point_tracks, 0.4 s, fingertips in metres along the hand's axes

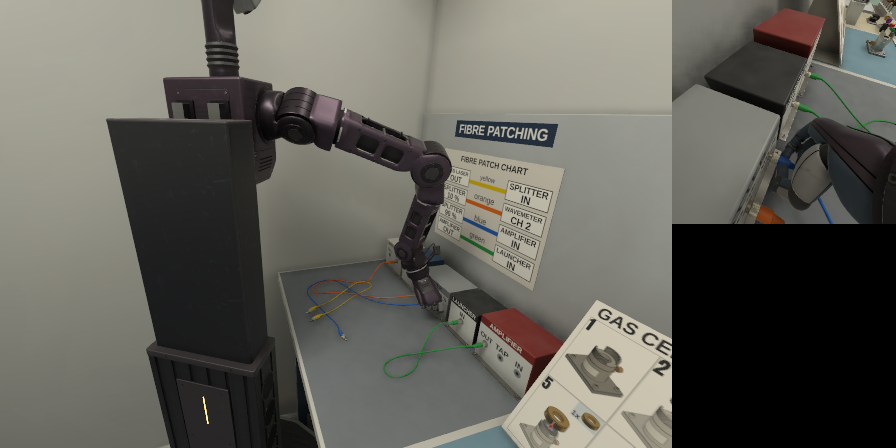R 296 243 920, 33 66 67, 23 64 -74, 1, tips 14 30 89, 15 49 92, 5 37 52, -8 36 47, -19 35 43. Base. Camera 576, 1 -94 -34
0: (429.5, 283.0, 0.840)
1: (432.7, 301.6, 0.928)
2: (435.9, 307.3, 0.913)
3 thumb: (0.014, 0.030, 0.089)
4 index: (0.015, 0.049, 0.092)
5 middle: (0.005, 0.037, 0.052)
6 ring: (-0.008, 0.036, 0.047)
7 little: (-0.019, 0.035, 0.043)
base: (0.000, 0.000, 0.000)

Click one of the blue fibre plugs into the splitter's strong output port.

0: (429.5, 283.1, 0.840)
1: (431.7, 300.0, 0.933)
2: (436.9, 309.3, 0.909)
3 thumb: (0.014, 0.021, 0.090)
4 index: (0.014, 0.058, 0.091)
5 middle: (0.005, 0.036, 0.059)
6 ring: (-0.008, 0.035, 0.051)
7 little: (-0.018, 0.034, 0.047)
